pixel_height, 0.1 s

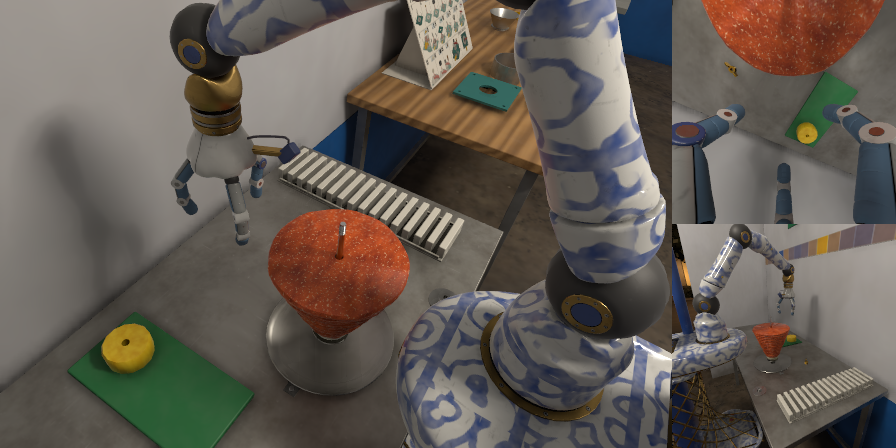R -126 456 470, 0 100 0, -56 0 -83, 98, tips 0 -57 147, 49 28 147, -49 28 147. Base. Camera 767, 5 71 70, 100 -7 0

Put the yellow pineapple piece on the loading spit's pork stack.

R229209311500500500501t500500500i500500500m500500500 B499545501
